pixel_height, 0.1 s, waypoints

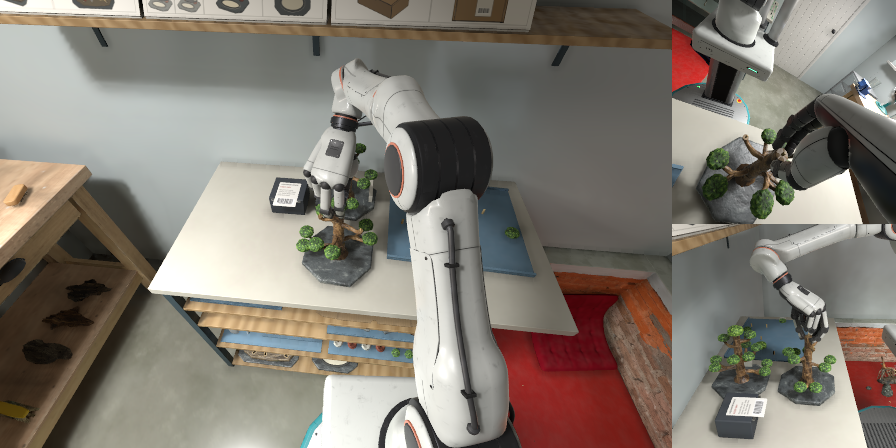R 8 562 542, 0 100 0, -38 0 -93, 16, tips 21 48 176, 34 85 179, 9 86 177, -15 61 80, -31 59 73. Base. Camera 786, 0 76 65, 100 0 0

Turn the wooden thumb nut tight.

R338206223500492500501t500499500i500501500m500501500r501499500l501499500 B500500500
